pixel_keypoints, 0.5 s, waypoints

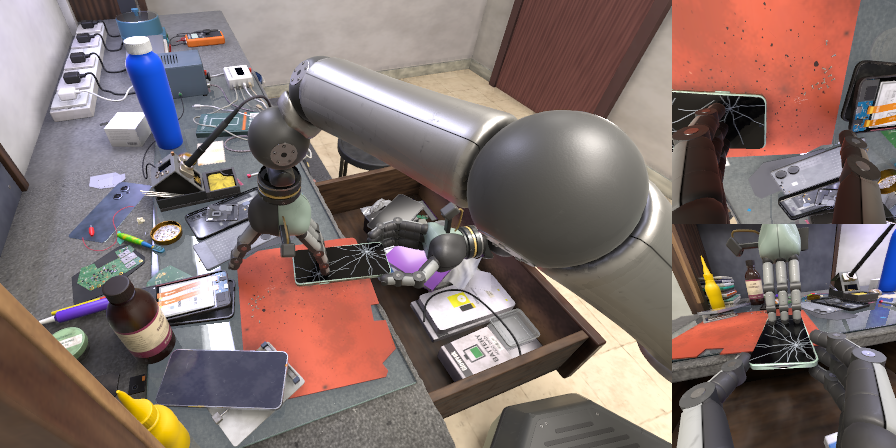R 83 61 667, -98 17 -8, -18 -69 70, 73, tips 0 -47 145, 23 37 147, 0 44 147, -23 37 147. L -94 59 628, -10 71 69, -98 4 -18, 126, tips 0 75 145, 23 -74 147, 0 -73 147, -23 -73 147. Camera 514, 2 -72 -70

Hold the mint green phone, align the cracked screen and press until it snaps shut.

R608532501550575509539525493t500503500i500500500m500493500r500500500 L450480519400559505485557518t500500500i500501500m500500500r500498499
